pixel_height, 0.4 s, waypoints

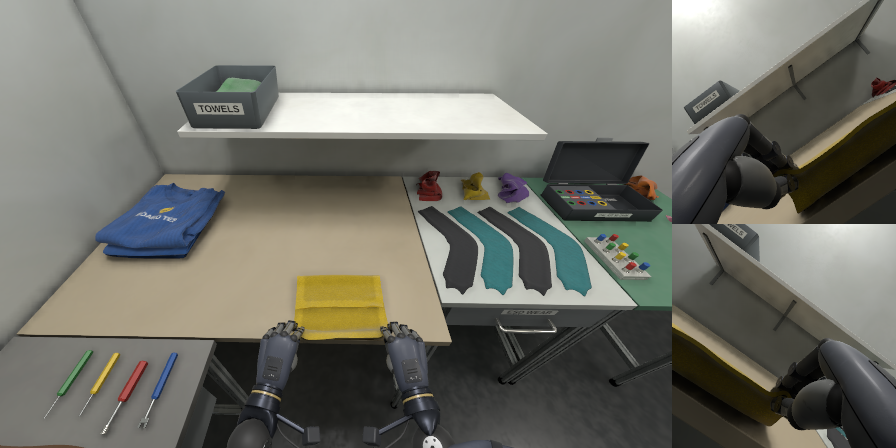R 120 612 275, -11 60 79, -9 -80 60, 0, tips 15 42 125, 21 54 126, 4 49 125, -13 47 121, -28 49 109. L -91 612 278, 15 60 79, -12 80 -59, 0, tips 15 -39 125, 22 -51 126, 5 -49 125, -13 -47 122, -28 -49 110. Base. Head 0 43. Camera 665, 0 68 73, 100 0 0

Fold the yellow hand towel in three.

R385314083476494496500t504535481i498478490m501491496r500500500l500500500 L297313082476505506500t505463481i496523489m500509494l500499500 B500500500 E501500
